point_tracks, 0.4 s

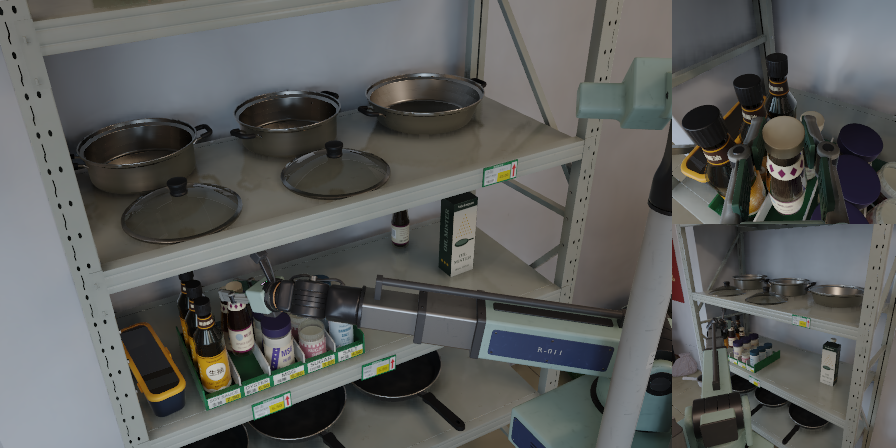R -225 143 1419, -77 -2 64, 58 -44 68, 34. Base. Camera 1075, -5 -86 -51
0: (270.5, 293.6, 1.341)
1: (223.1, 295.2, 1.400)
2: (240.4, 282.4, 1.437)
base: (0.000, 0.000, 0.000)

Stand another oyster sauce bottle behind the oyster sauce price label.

0: (268.8, 288.2, 1.357)
1: (226.6, 286.8, 1.425)
2: (232.9, 282.1, 1.439)
